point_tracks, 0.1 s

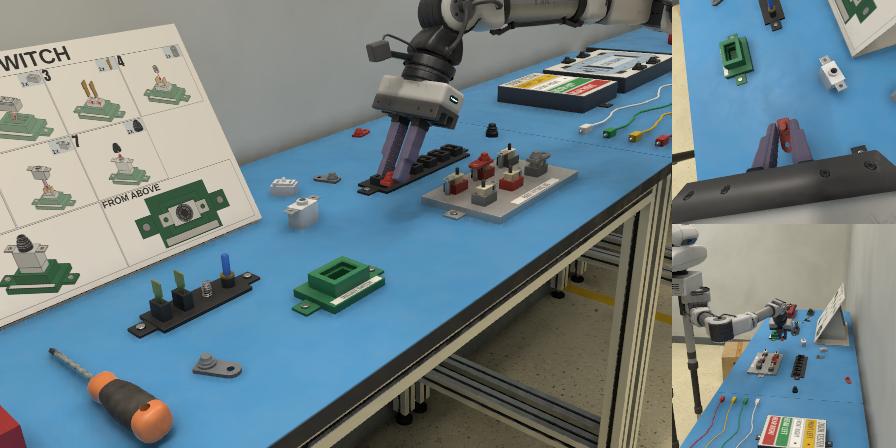R 77 -71 918, -32 95 2, -68 -25 69, 17. Base. Camera 379, -6 -92 -40
0: (422.4, 83.9, 0.916)
1: (403.2, 172.4, 0.906)
2: (382.8, 167.0, 0.931)
base: (0.000, 0.000, 0.000)

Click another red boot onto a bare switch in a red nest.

0: (448.7, 74.3, 0.929)
1: (430.3, 161.3, 0.919)
2: (410.1, 156.6, 0.943)
